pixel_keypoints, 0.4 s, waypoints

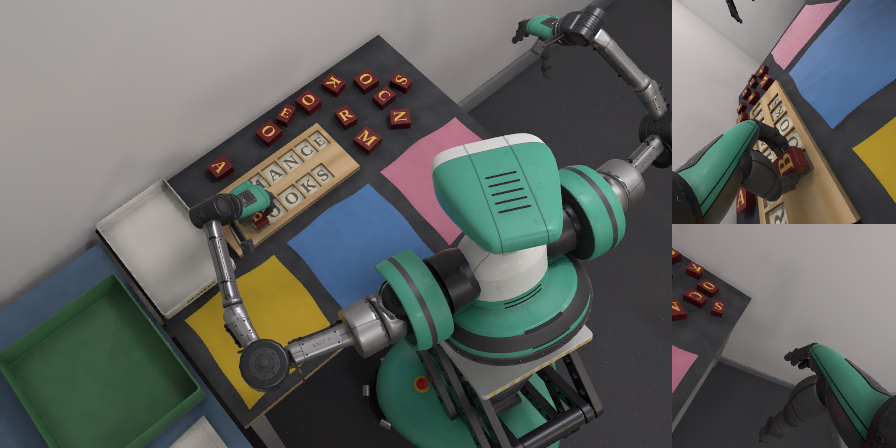R 455 -392 1662, 4 44 90, -47 -79 40, 96, tips 15 -12 123, 21 106 124, 4 106 125, -13 107 122, -28 104 102. L -184 -20 1653, -9 28 95, -76 60 -25, 29, tips 15 -24 124, 24 -68 125, 7 -69 125, -10 -42 56, -22 -42 51. Base. Camera 1520, -4 -44 -90

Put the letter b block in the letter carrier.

L419461502414494502425481500t502483496i499509498m500508497r500500500l501501501
